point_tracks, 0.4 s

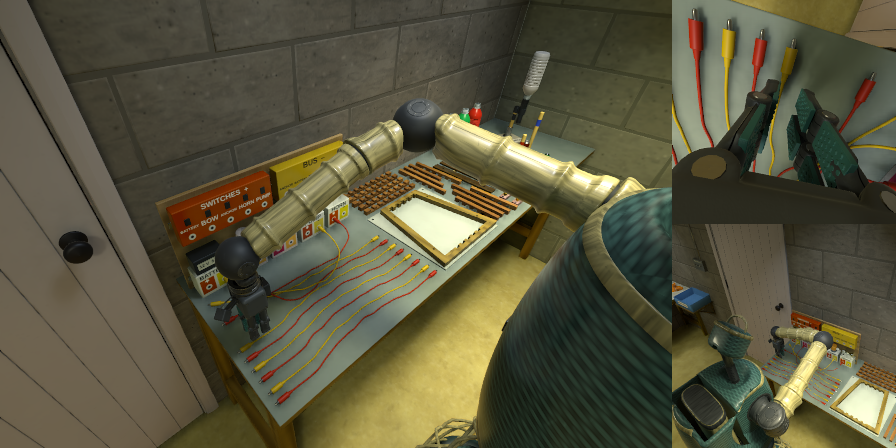R -194 245 823, 1 77 64, -64 -48 59, 20. Camera 762, 1 -78 -63
0: (246.5, 292.6, 0.746)
1: (259.3, 329.8, 0.811)
2: (251.0, 318.9, 0.835)

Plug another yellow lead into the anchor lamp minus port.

0: (247.0, 293.9, 0.750)
1: (259.8, 330.8, 0.814)
2: (251.0, 320.2, 0.837)
